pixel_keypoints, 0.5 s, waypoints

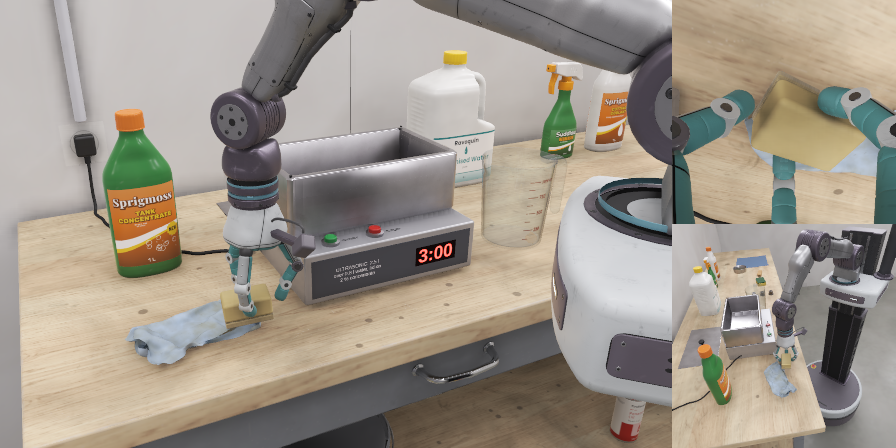R -97 89 789, 0 91 40, -96 11 -25, 43, tips 0 -26 123, 25 15 124, -25 15 124. Camera 461, -1 -92 -40

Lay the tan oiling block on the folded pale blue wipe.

R361490543382607548348621538t500500500i495497499m505497499
